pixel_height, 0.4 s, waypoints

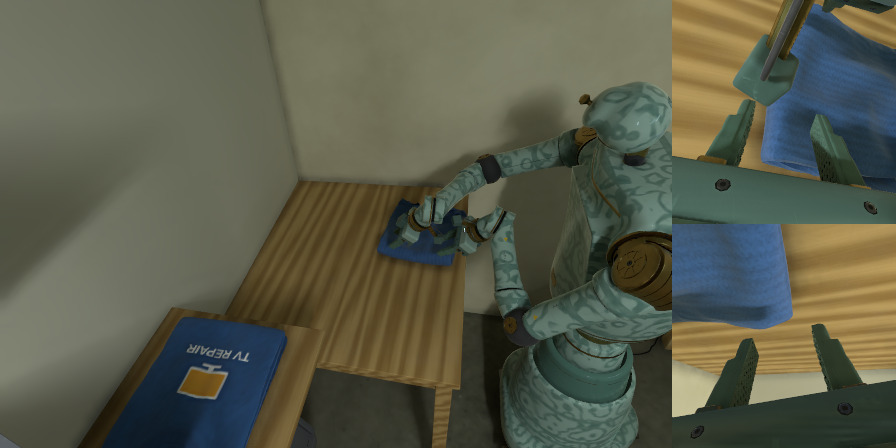R 81 941 1010, -51 79 34, -36 16 -92, 49. L 225 937 955, -63 69 36, 35 -16 92, 51. Base. Camera 1042, -8 64 76, 99 12 0

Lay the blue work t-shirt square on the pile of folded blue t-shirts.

R395243074502498500500 L442249078501499500501 B500500500
